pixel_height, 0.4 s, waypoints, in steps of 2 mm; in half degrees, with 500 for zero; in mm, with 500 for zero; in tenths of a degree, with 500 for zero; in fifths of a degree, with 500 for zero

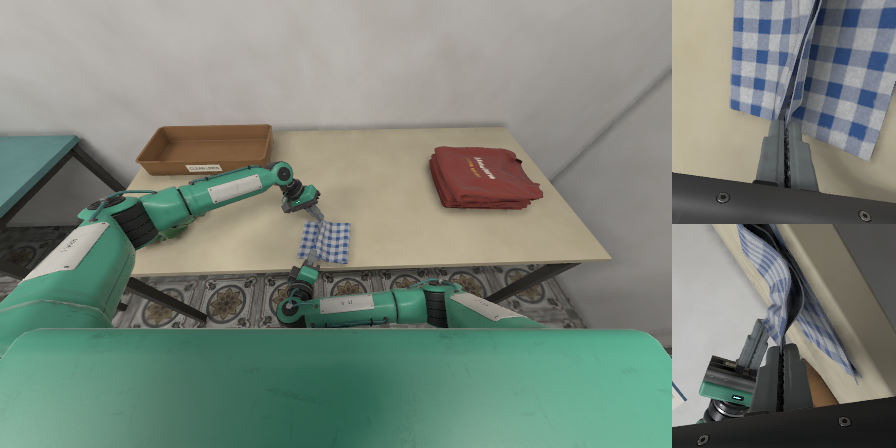R -74 637 328, 15 26 95, -40 90 -18, 2. L -57 632 472, 55 82 -16, -81 57 11, 2. Base. Head 0 55. Camera 1486, 0 82 57, 100 0 0

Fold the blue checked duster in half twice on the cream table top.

R312253424500500500498 L319216427500500500501 B500500500
